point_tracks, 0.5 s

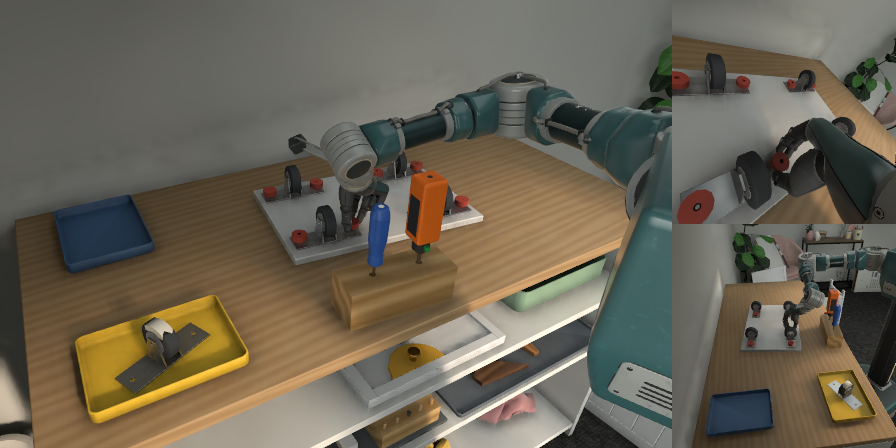R 30 -7 974, -12 81 57, 45 -47 76, 23, tips 13 28 124, 24 67 126, 6 67 125, -10 43 56, -22 41 51. Base. Camera 557, 3 -84 -54
0: (359.6, 164.9, 0.906)
1: (345.7, 224.6, 0.958)
2: (355.3, 214.2, 0.991)
3: (0.013, 0.028, 0.124)
4: (0.024, 0.067, 0.126)
5: (0.006, 0.067, 0.125)
6: (-0.010, 0.043, 0.056)
7: (-0.022, 0.041, 0.051)
base: (0.000, 0.000, 0.000)

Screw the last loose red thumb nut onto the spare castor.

0: (359.7, 163.2, 0.913)
1: (353.5, 226.5, 0.954)
2: (348.3, 212.8, 0.996)
3: (0.013, 0.024, 0.124)
4: (0.024, 0.070, 0.126)
5: (0.006, 0.070, 0.125)
6: (-0.011, 0.043, 0.056)
